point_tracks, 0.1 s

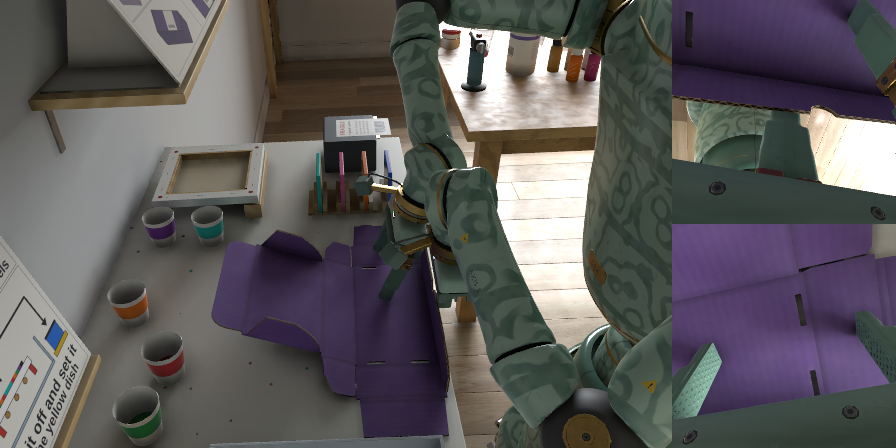R 79 72 963, -31 76 57, -2 -60 80, 110. L 158 109 850, 4 66 75, -2 -75 66, 0. Base. Camera 1456, -4 -80 -60
0: (410.8, 210.6, 0.895)
1: (386.2, 293.9, 0.911)
2: (379.8, 242.2, 1.015)
10: (452.2, 246.1, 0.760)
11: (442.0, 291.9, 0.856)
12: (444.0, 303.3, 0.843)
base: (0.000, 0.000, 0.000)

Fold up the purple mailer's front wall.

0: (410.2, 213.8, 0.901)
1: (387.3, 297.0, 0.916)
2: (380.2, 245.7, 1.021)
10: (435.4, 255.7, 0.761)
11: (426.6, 298.0, 0.860)
12: (428.4, 309.8, 0.848)
